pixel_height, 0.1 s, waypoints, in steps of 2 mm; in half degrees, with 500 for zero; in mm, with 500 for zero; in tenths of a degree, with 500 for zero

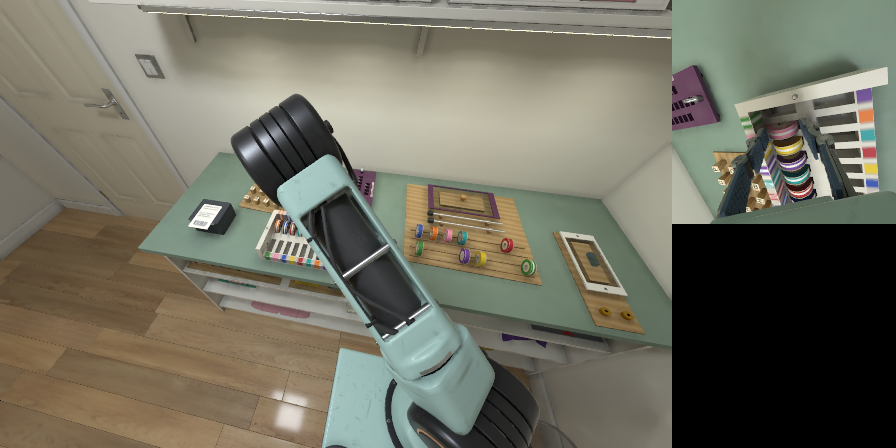R -43 697 529, 5 95 30, -18 31 -94, 57. Base. Camera 1563, 0 78 63, 100 0 0

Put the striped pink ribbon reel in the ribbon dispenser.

R323227441500500500499 B500500500
